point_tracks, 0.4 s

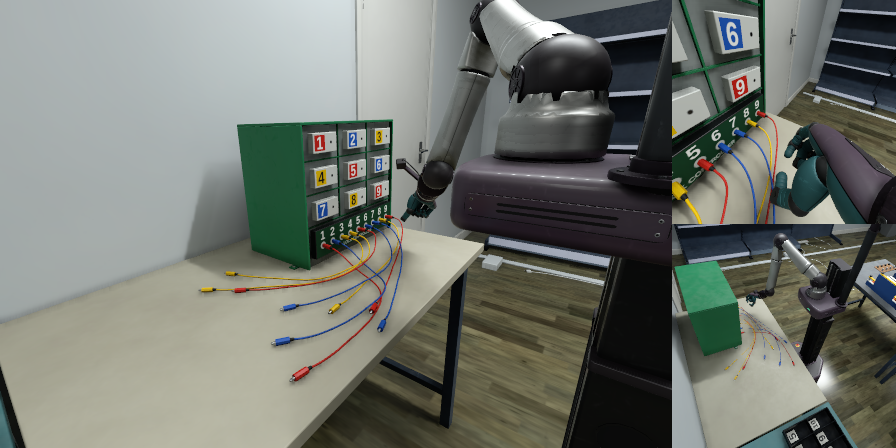R 220 -17 1018, -40 75 53, 50 -31 81, 11, tips 17 28 106, 17 66 108, 6 43 74, -10 40 66, -21 39 60. Base. Camera 418, -3 -95 -31
0: (424.7, 187.3, 0.954)
1: (402.4, 219.2, 1.006)
2: (405.6, 216.2, 1.031)
3: (0.017, 0.028, 0.106)
4: (0.017, 0.066, 0.108)
5: (0.006, 0.043, 0.074)
6: (-0.010, 0.040, 0.066)
7: (-0.021, 0.039, 0.060)
base: (0.000, 0.000, 0.000)

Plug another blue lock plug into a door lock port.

0: (422.9, 195.1, 0.867)
1: (400.1, 233.5, 0.885)
2: (397.5, 229.4, 0.915)
3: (0.017, 0.027, 0.106)
5: (0.006, 0.044, 0.073)
